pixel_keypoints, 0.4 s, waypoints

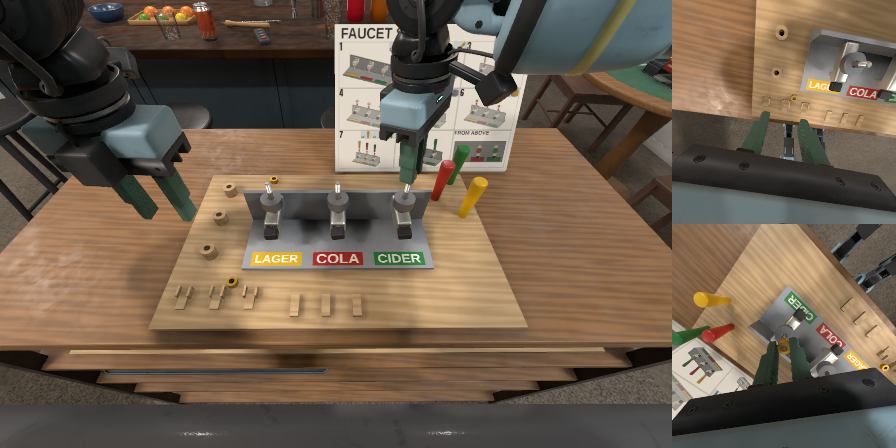R 111 -80 396, 11 68 72, -57 64 -52, 16. L -208 -19 328, 1 63 78, 100 5 -5, 40. Base. Head 0 51. Camera 435, 0 -63 -78

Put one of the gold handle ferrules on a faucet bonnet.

R581304526575422510569432531 L262339501354477500307474500
